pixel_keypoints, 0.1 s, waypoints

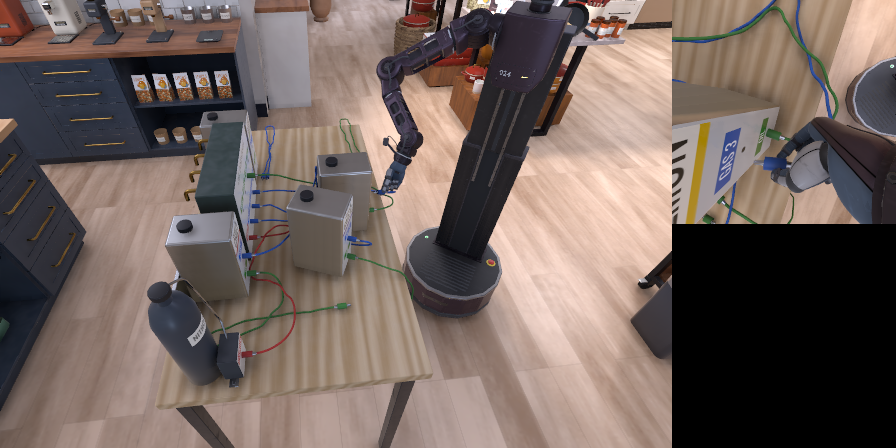R 165 -116 1283, -44 84 -33, -6 34 94, 3, tips 11 29 104, 14 52 106, 6 38 53, -8 36 47, -18 35 42. Base. Camera 1830, 0 -70 -71

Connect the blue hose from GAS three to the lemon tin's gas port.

R558410499544448504544451496t503514496i502485495m500499500r500500500l500499501 B500500499
